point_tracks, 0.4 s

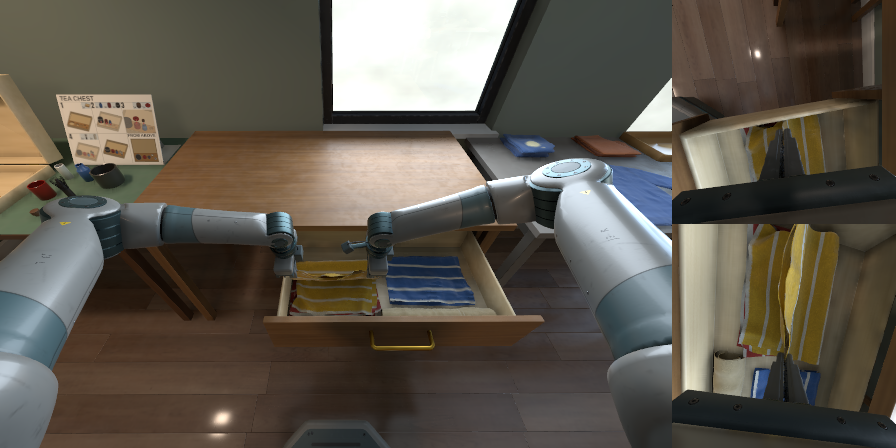R 112 159 816, 0 56 83, 0 -83 56, 3. L -138 160 816, 0 56 83, 0 -83 56, 3. Base. Head 0 45. Camera 1414, 0 -70 -71
0: (374.2, 255.3, 0.717)
1: (369.8, 275.4, 0.810)
2: (369.2, 268.8, 0.823)
10: (286.5, 255.3, 0.716)
11: (292.7, 268.9, 0.822)
12: (292.0, 275.5, 0.809)
base: (0.000, 0.000, 0.000)
head: (0.001, 0.787)

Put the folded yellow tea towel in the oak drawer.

0: (373.4, 270.1, 0.728)
1: (369.3, 289.4, 0.818)
2: (368.7, 283.0, 0.831)
10: (287.5, 270.1, 0.728)
11: (293.3, 283.2, 0.830)
12: (292.7, 289.1, 0.818)
head: (0.001, 0.784)
